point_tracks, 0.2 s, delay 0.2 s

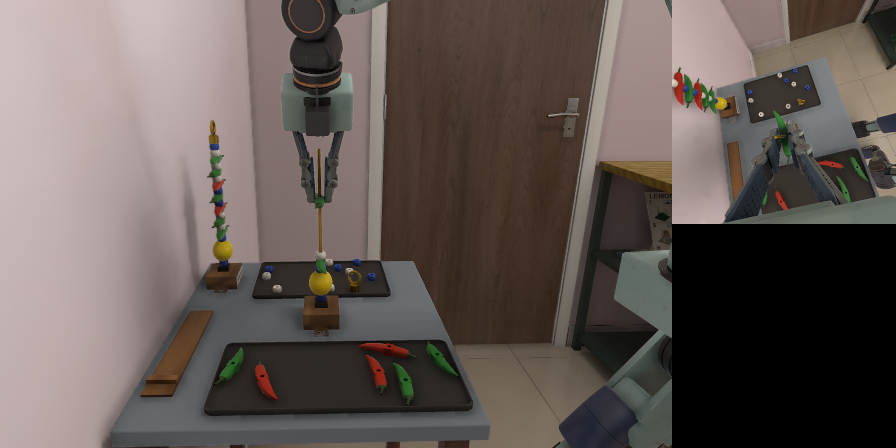R -26 -56 749, -1 73 68, 100 -1 2, 14. Camera 1170, 0 -95 -30
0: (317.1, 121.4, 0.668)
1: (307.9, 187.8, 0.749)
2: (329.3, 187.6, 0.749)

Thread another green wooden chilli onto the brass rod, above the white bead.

0: (317.6, 173.0, 0.690)
1: (310.2, 232.0, 0.771)
2: (327.9, 231.8, 0.772)
